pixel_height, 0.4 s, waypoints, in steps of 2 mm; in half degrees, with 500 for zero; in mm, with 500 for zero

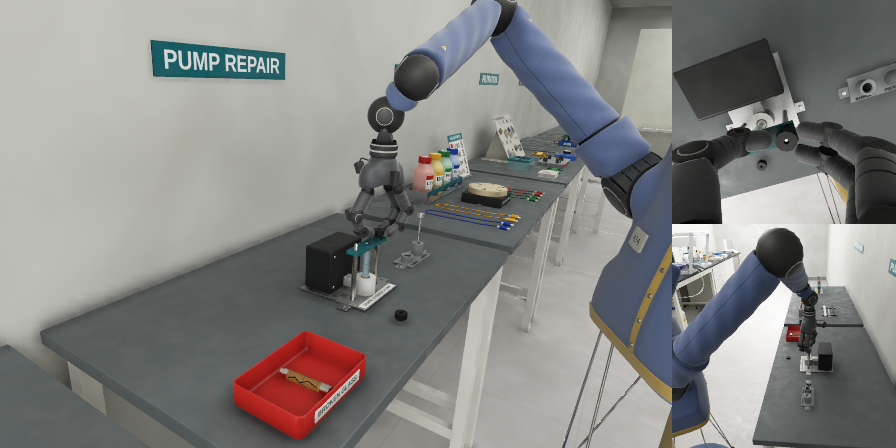R 109 338 968, 1 100 0, 82 0 57, 27, tips 0 -25 159, 15 24 160, -15 24 160. Camera 1289, 1 31 95, 100 -4 0

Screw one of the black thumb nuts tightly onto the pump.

R378233475499405500501t500500499i500500500m500500501
